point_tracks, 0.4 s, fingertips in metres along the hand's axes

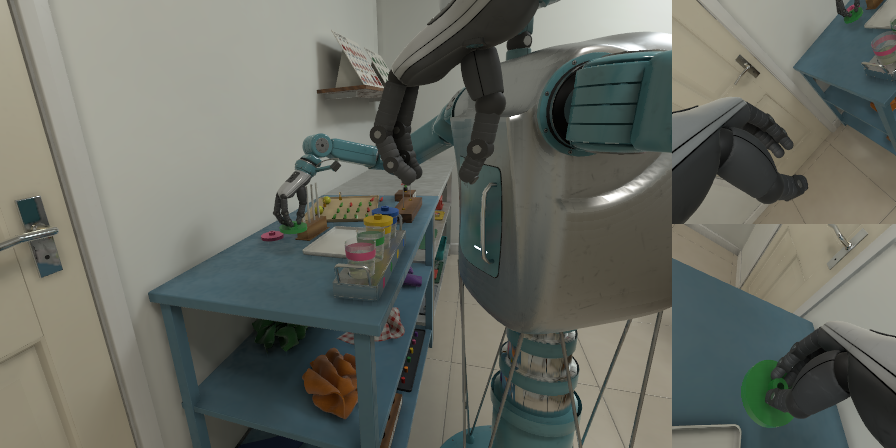R -117 -8 1004, 6 96 28, -81 22 -54, 13, tips 15 35 124, 22 60 125, 4 64 125. L 91 -50 316, 7 96 28, 86 9 -51, 34, tips 15 -22 124, 21 -71 125, 5 -72 126. Base. Camera 378, -7 -96 -28
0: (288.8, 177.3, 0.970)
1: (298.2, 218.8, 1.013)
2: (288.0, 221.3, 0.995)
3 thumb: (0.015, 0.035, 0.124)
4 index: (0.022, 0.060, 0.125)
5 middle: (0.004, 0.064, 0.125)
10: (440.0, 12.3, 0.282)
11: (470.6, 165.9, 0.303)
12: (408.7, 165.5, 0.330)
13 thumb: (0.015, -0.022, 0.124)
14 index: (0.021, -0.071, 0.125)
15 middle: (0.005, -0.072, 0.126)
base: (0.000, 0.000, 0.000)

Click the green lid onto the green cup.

0: (310.7, 169.0, 0.922)
1: (317.2, 213.4, 0.962)
2: (312.3, 215.3, 0.947)
3 thumb: (0.017, 0.050, 0.119)
4 index: (0.021, 0.050, 0.122)
5 middle: (0.004, 0.059, 0.123)
10: (439.8, 12.4, 0.282)
11: (470.4, 166.1, 0.303)
12: (408.5, 165.7, 0.330)
13 thumb: (0.015, -0.023, 0.124)
14 index: (0.021, -0.071, 0.126)
